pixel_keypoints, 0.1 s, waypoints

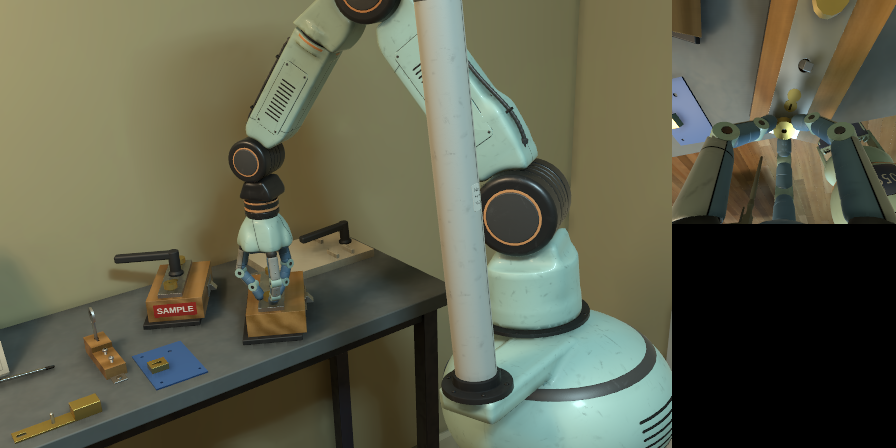R -118 123 1333, 6 94 34, 98 1 -18, 20, tips 0 -18 146, 16 9 146, -15 9 147. Base. Camera 654, -6 -94 -35

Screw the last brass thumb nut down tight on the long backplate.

R428505500425600497443598503t500499500i501500500m499501500 B499500500
